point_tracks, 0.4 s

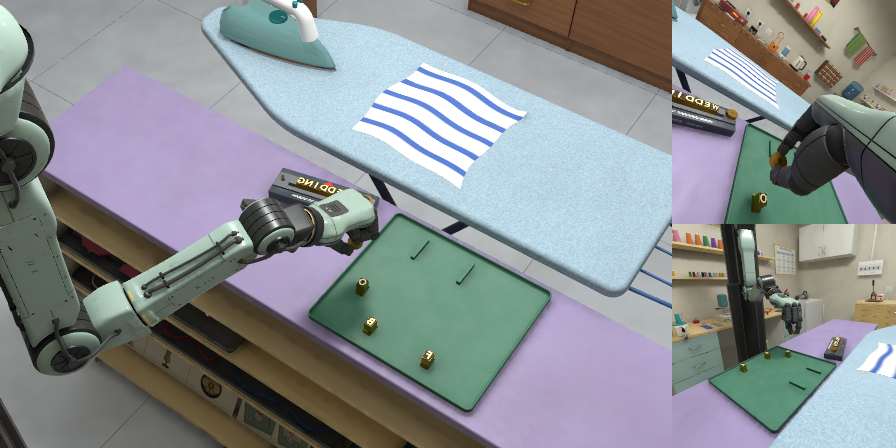R 34 26 1666, 27 50 83, 74 -66 16, 10, tips 18 35 149, 21 73 151, 8 54 76, -13 52 67. Camera 1408, -1 -65 -76
0: (336.4, 202.9, 1.567)
1: (348.4, 243.5, 1.664)
2: (360.7, 232.4, 1.668)
3: (0.018, 0.035, 0.149)
4: (0.021, 0.073, 0.151)
5: (0.008, 0.054, 0.076)
6: (-0.013, 0.052, 0.067)

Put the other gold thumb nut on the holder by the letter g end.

0: (314.6, 174.9, 1.610)
1: (328.0, 213.7, 1.709)
2: (333.7, 204.9, 1.715)
3: (0.020, 0.055, 0.143)
4: (0.024, 0.053, 0.144)
5: (0.008, 0.054, 0.077)
